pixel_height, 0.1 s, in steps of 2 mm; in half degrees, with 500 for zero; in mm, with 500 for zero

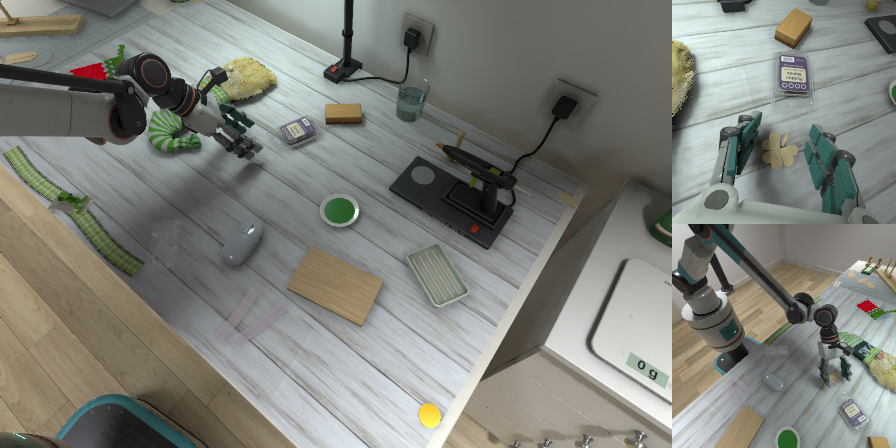R -205 666 634, 55 81 20, 34 0 -94, 71. Camera 1463, 0 86 51, 100 0 0

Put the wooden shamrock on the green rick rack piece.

R246138395500500500501
